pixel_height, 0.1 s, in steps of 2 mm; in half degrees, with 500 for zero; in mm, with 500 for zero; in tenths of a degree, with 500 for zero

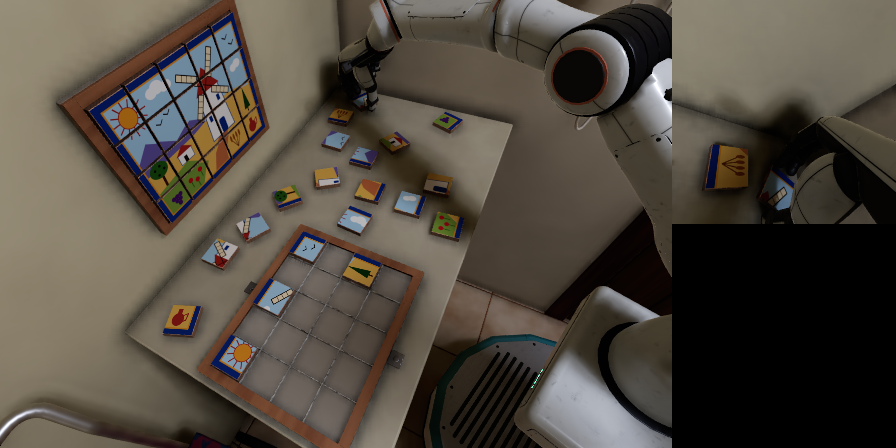R 28 573 872, 11 99 11, -54 -3 84, 61, tips 22 25 177, 34 108 178, 9 107 178, -14 57 94, -30 56 85. Base. Camera 1437, -6 79 60, 100 8 0

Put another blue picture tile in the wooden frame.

R361097431500500500492t500505500i500495500m500495500r500500500l500500500 B500500500
